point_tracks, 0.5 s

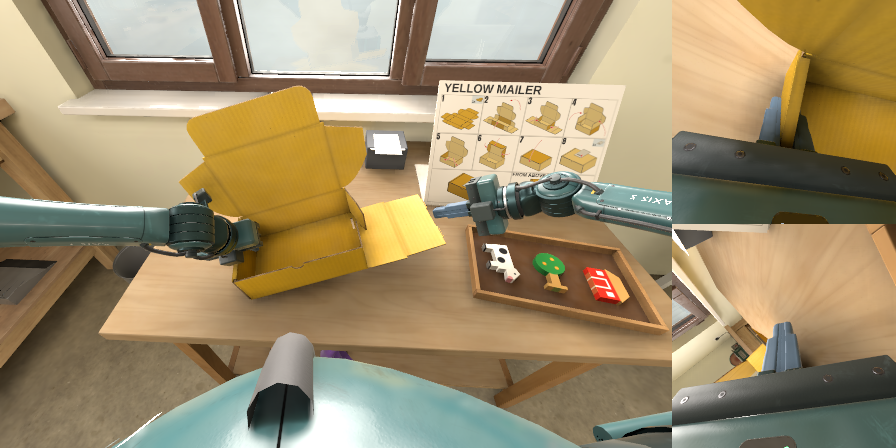R 231 -26 609, -72 12 69, 35 91 21, 0. L -189 51 603, 11 22 97, 96 -27 -5, 9. Base. Head -8 46. Camera 1256, 0 -69 -72
0: (499.8, 202.3, 0.526)
1: (437.7, 207.3, 0.607)
2: (440.1, 215.6, 0.611)
10: (221.0, 237.2, 0.487)
11: (255.4, 244.5, 0.603)
12: (242.9, 248.0, 0.604)
base: (0.000, 0.000, 0.000)
head: (-0.140, 0.805)

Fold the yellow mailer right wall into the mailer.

0: (479.1, 203.4, 0.519)
1: (417.6, 205.5, 0.597)
2: (422.5, 219.7, 0.606)
10: (223.1, 237.0, 0.488)
11: (253.8, 245.1, 0.604)
12: (245.2, 247.3, 0.605)
